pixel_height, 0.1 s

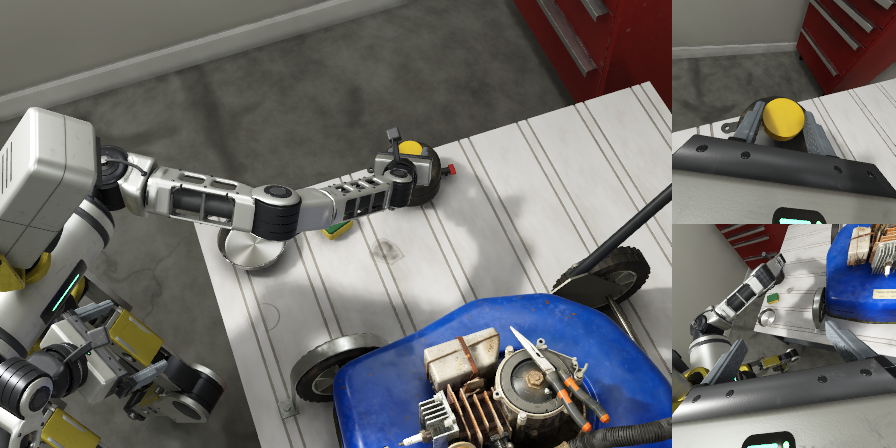R -386 1273 654, 44 64 63, 68 23 -70, 110. L 31 1702 1289, 16 54 83, 98 0 -18, 53. Camera 1823, -6 83 55, 100 7 0

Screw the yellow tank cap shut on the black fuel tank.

R131337550500500500500 L408153114500520500490
